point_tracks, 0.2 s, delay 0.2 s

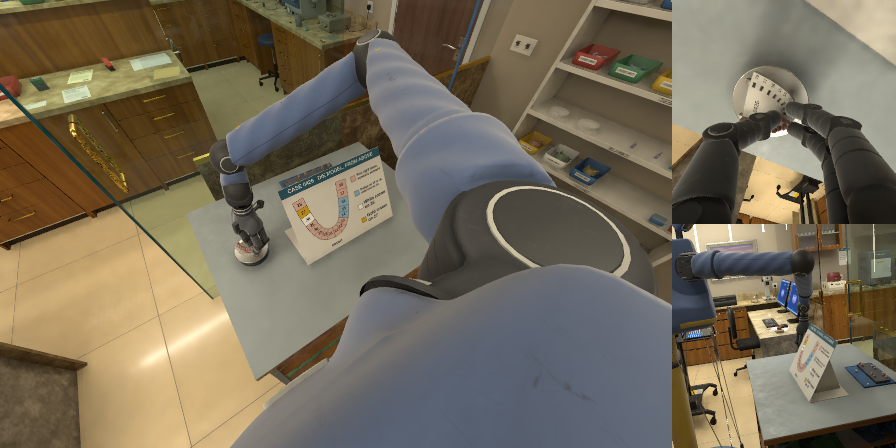R -296 73 912, -7 66 75, 85 43 -29, 5, tips 0 -15 176, 15 10 177, -15 15 178. Base. Head -45 52. Camera 1729, 0 -61 -79
0: (245.9, 221.3, 0.822)
1: (249.6, 242.0, 0.916)
2: (254.9, 245.2, 0.909)
3: (0.000, -0.015, 0.176)
4: (0.015, 0.010, 0.177)
5: (-0.015, 0.015, 0.178)
base: (0.000, 0.000, 0.000)
head: (-0.787, 0.906)

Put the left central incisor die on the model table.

0: (244.0, 222.8, 0.822)
1: (249.9, 243.0, 0.917)
2: (254.2, 245.4, 0.911)
3: (0.000, -0.011, 0.175)
4: (0.015, 0.011, 0.177)
5: (-0.015, 0.009, 0.176)
